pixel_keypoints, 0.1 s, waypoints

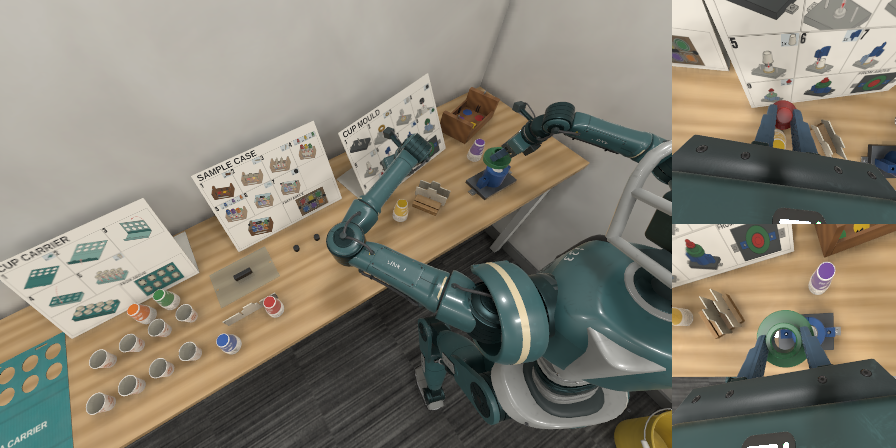R 521 -226 965, -18 19 96, 77 -58 26, 45. L 179 -172 971, -10 8 99, 93 -35 12, 21. Base. Camera 936, -8 -51 -85

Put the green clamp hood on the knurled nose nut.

R692366500656400501667386498 L567402500557416499552419501 B503477485
